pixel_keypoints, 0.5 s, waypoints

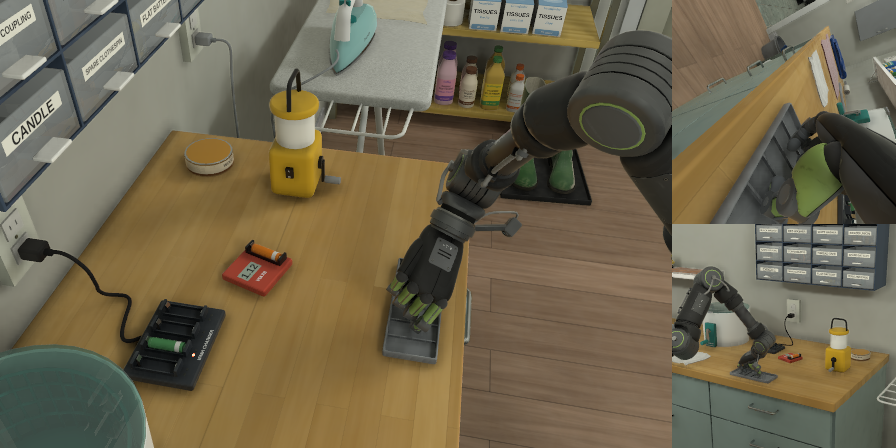R 113 129 919, -41 65 65, -22 62 -76, 24, tips 18 24 98, 20 77 98, 6 50 70, -12 47 64, -26 44 59. Camera 704, 1 -76 -65

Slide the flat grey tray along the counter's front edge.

R619559501577619499573647504t500505500i500495500m500500500r499500499l500500500
